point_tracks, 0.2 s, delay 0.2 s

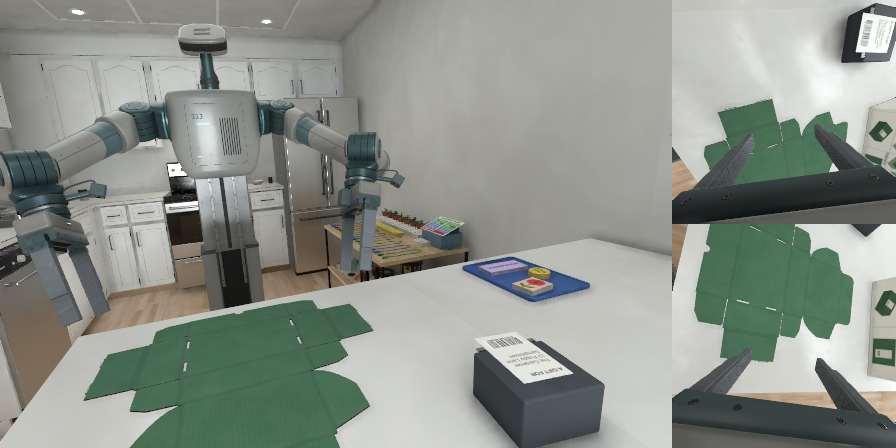R -420 148 583, 39 92 -1, 28 -13 -95, 116. L 39 86 730, -8 98 -16, 28 -13 -95, 110. Base. Camera 1325, -6 -97 -22
0: (58.7, 245.0, 0.584)
1: (100.6, 306.5, 0.648)
2: (67.9, 315.4, 0.518)
10: (357.6, 208.2, 0.749)
11: (364.8, 263.2, 0.668)
12: (344.0, 264.2, 0.792)
base: (0.000, 0.000, 0.000)

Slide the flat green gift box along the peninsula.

0: (80.0, 304.0, 0.557)
1: (98.2, 378.2, 0.581)
2: (66.4, 387.7, 0.475)
10: (353.7, 260.2, 0.719)
11: (372.3, 318.0, 0.656)
12: (360.4, 319.9, 0.720)
